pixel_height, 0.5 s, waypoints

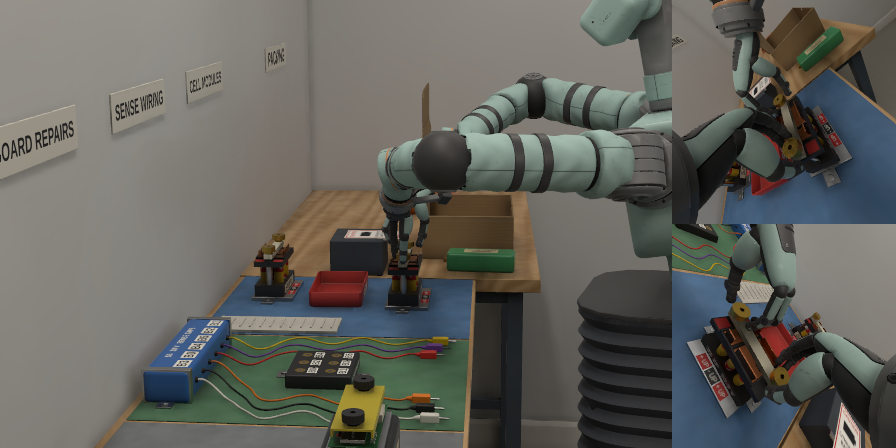R 128 485 2096, 0 100 0, -98 0 -19, 30, tips 12 17 104, 20 60 105, 6 61 105. L 109 485 1995, 0 100 0, 10 0 -100, 31, tips 13 -18 104, 20 -63 105, 5 -60 105. Base. Camera 588, 0 21 98, 100 2 0

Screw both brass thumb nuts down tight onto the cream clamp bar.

R410230125500499500505t500496500i500505500m500504500 L401242126500500500507t499505500i500496500m500494500 B500500500
